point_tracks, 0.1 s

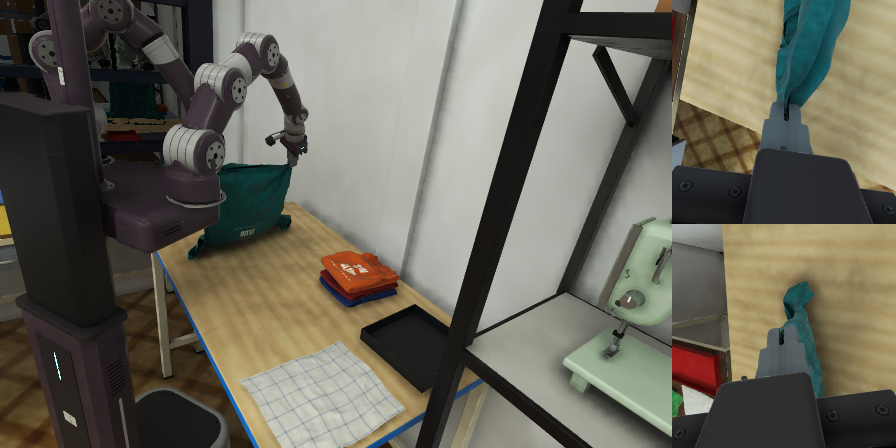R -157 -222 1409, -14 58 80, 64 67 -38, 3. L -383 -174 1231, -5 67 74, 63 59 -50, 3. Base. Camera 711, 11 -91 -41
0: (293.1, 135.9, 1.313)
1: (289.5, 159.4, 1.413)
2: (293.3, 163.3, 1.405)
10: (205.9, 135.8, 1.142)
11: (215.1, 169.6, 1.225)
12: (211.7, 165.8, 1.236)
base: (0.000, 0.000, 0.000)

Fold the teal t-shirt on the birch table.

0: (293.4, 126.3, 1.301)
1: (289.2, 149.1, 1.404)
2: (292.8, 152.8, 1.398)
10: (203.8, 124.5, 1.128)
11: (214.0, 157.8, 1.217)
12: (210.6, 154.2, 1.227)
